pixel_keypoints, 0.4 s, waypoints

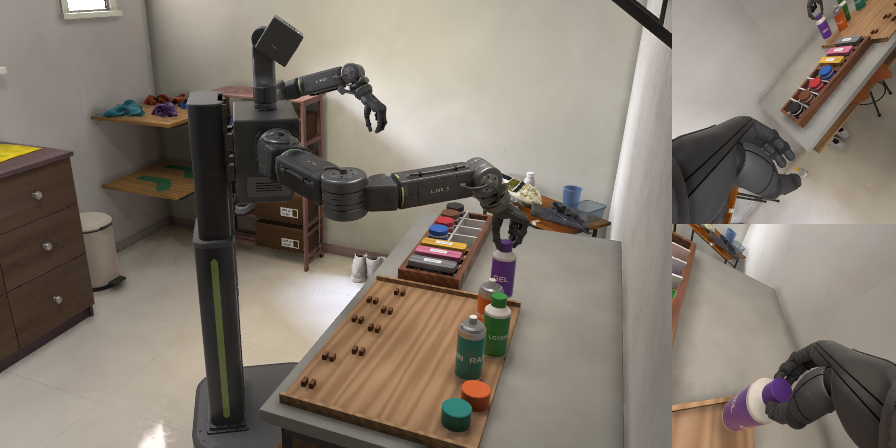R 389 44 1378, 0 93 37, 91 -16 38, 23, tips 13 21 104, 20 57 105, 5 57 105, -8 34 50, -18 34 45. L 129 -322 2041, 0 93 37, -81 -21 54, 15, tips 13 -25 105, 20 -53 105, 5 -54 105, -9 -34 55, -18 -33 50. Base. Camera 734, 0 -93 -37

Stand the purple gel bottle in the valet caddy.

R663412563653484563662481559t502522493i498489497m499490496r500501498l500501498 L538304501532356502542358499t499500499i500500500m500499500r500500499l501500499 B500500500
